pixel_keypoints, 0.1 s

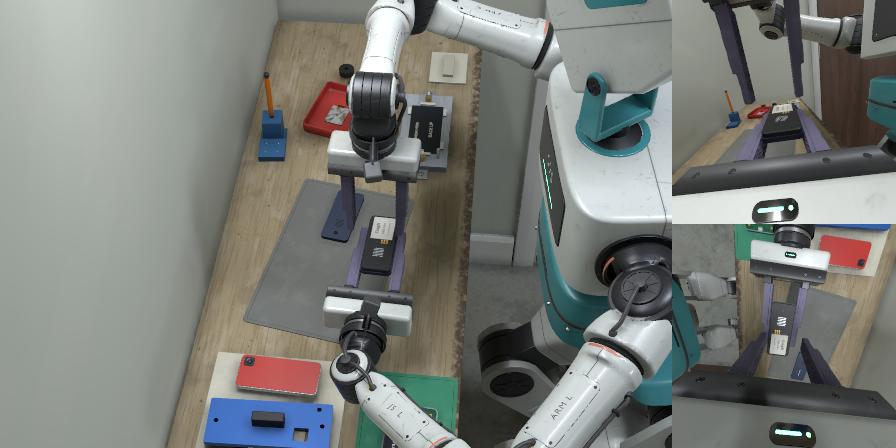R 61 -3 1685, 4 66 75, -98 -11 15, 64. L 73 25 1730, 17 -74 65, 98 11 -14, 47. Base. Camera 1428, -4 -66 -75

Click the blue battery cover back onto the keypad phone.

R527384517555471515503460516 L534612500563525501527519500 B500500500
